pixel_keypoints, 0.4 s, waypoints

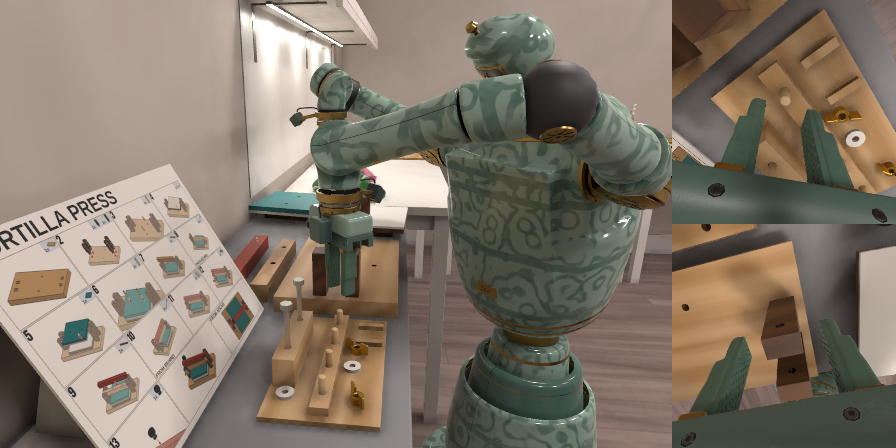R -11 -104 1099, 0 96 28, 14 -28 95, 56. L 7 94 758, 2 96 28, 54 23 -81, 30. Base. Camera 397, -1 -96 -29

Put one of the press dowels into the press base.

R494353500 L501519510511633511494616510 B500500500
